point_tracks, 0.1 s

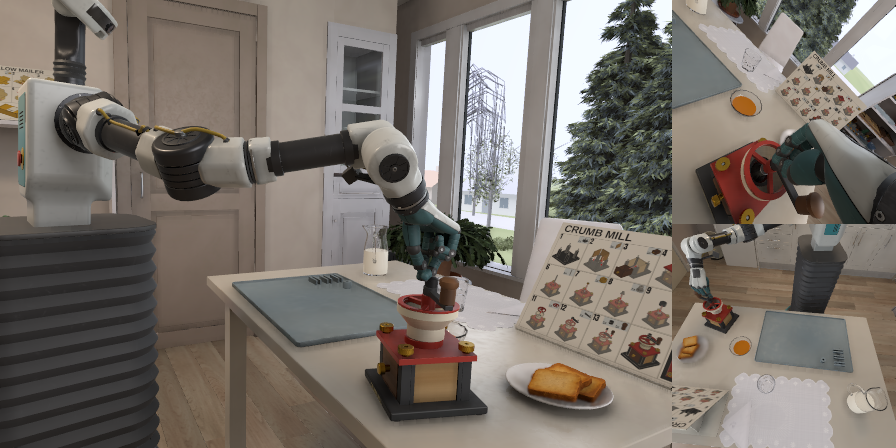R 148 85 791, 1 99 15, 75 -10 65, 0, tips 16 50 121, 25 51 125, 5 38 118, -10 41 58, -22 41 52. Base. Camera 1143, 3 -99 -12
0: (424.2, 202.5, 0.772)
1: (418.8, 274.4, 0.784)
2: (426.3, 272.4, 0.797)
3: (0.016, 0.050, 0.121)
4: (0.025, 0.051, 0.125)
5: (0.005, 0.038, 0.118)
6: (-0.010, 0.041, 0.058)
7: (-0.022, 0.041, 0.052)
base: (0.000, 0.000, 0.000)

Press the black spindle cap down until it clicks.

0: (425.8, 203.2, 0.775)
1: (420.2, 274.9, 0.786)
2: (427.7, 272.9, 0.799)
3: (0.019, 0.076, 0.105)
4: (0.019, 0.035, 0.117)
5: (0.005, 0.034, 0.116)
6: (-0.010, 0.042, 0.056)
7: (-0.022, 0.041, 0.051)
